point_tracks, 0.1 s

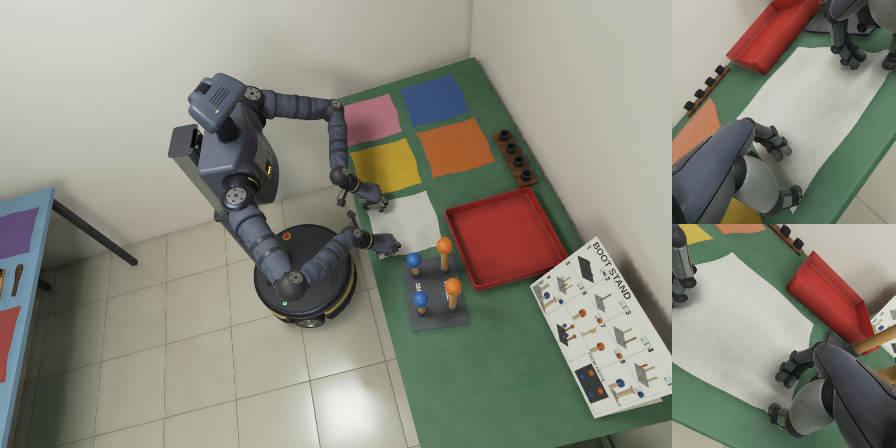R 187 98 1650, 21 50 84, 96 -27 -8, 27, tips 15 27 123, 24 69 125, 6 68 124, -10 41 63, -21 40 56. L 151 -62 1754, 21 50 84, -96 -3 26, 39, tips 15 -20 124, 23 -73 125, 6 -74 125, -10 -40 66, -21 -39 60. Base. Camera 1489, -21 -50 -84
0: (381.4, 233.8, 1.549)
1: (379.1, 251.0, 1.652)
2: (391.5, 247.7, 1.648)
3: (0.015, 0.027, 0.123)
4: (0.024, 0.069, 0.125)
5: (0.006, 0.068, 0.124)
6: (-0.010, 0.041, 0.063)
7: (-0.021, 0.040, 0.056)
10: (368.8, 190.2, 1.653)
11: (366.0, 207.1, 1.761)
12: (380.6, 207.5, 1.746)
13: (0.015, -0.020, 0.124)
14: (0.023, -0.073, 0.125)
15: (0.006, -0.074, 0.125)
16: (-0.010, -0.040, 0.066)
17: (-0.021, -0.039, 0.060)
base: (0.000, 0.000, 0.000)

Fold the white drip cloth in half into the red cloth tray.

0: (381.5, 234.3, 1.552)
1: (382.7, 250.5, 1.653)
2: (387.9, 249.1, 1.652)
3: (0.018, 0.053, 0.115)
4: (0.022, 0.055, 0.122)
5: (0.005, 0.056, 0.121)
6: (-0.010, 0.041, 0.060)
7: (-0.021, 0.040, 0.055)
10: (369.0, 190.5, 1.655)
11: (368.3, 207.4, 1.761)
12: (378.4, 207.7, 1.750)
13: (0.015, -0.025, 0.124)
14: (0.023, -0.069, 0.125)
15: (0.006, -0.068, 0.125)
